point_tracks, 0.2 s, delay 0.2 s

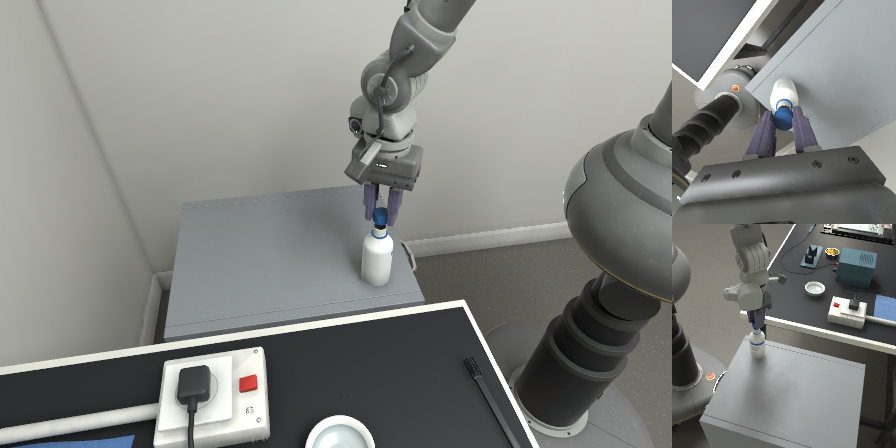R 75 -19 689, 0 75 67, -93 -25 28, 26. Camera 542, 1 -75 -67
0: (386.9, 148.0, 0.609)
1: (394.4, 215.0, 0.683)
2: (367.2, 208.1, 0.696)

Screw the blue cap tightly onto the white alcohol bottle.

0: (385.3, 162.2, 0.625)
1: (385.1, 224.2, 0.702)
2: (373.6, 221.2, 0.707)
